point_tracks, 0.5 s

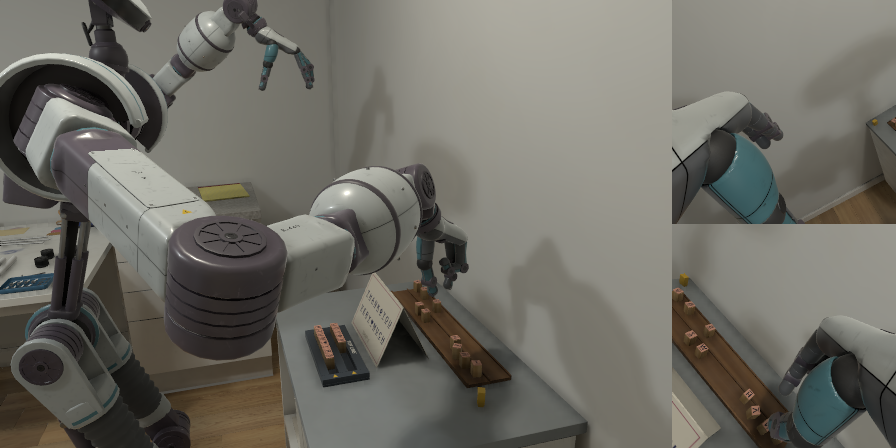R 214 122 1009, 4 95 31, 82 -21 53, 11, tips 21 36 153, 23 80 155, 9 54 92. L -151 -425 1500, 4 96 29, -97 10 -20, 119, tips 21 14 152, 30 -130 154, 6 -130 154. Base. Camera 619, -3 -95 -30
0: (441.5, 227.3, 0.971)
1: (434.6, 285.0, 1.000)
2: (445.4, 280.8, 1.017)
3: (0.021, 0.036, 0.153)
4: (0.023, 0.080, 0.155)
5: (0.009, 0.054, 0.092)
10: (282.5, 41.1, 1.465)
11: (262.2, 84.0, 1.486)
12: (307.7, 82.1, 1.515)
13: (0.021, 0.014, 0.152)
14: (0.030, -0.130, 0.154)
15: (0.006, -0.130, 0.154)
base: (0.000, 0.000, 0.000)

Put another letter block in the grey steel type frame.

0: (460.5, 277.9, 0.992)
1: (452.8, 331.7, 1.027)
2: (467.6, 330.4, 1.028)
10: (282.7, 41.2, 1.466)
11: (262.3, 84.1, 1.487)
12: (307.8, 82.2, 1.515)
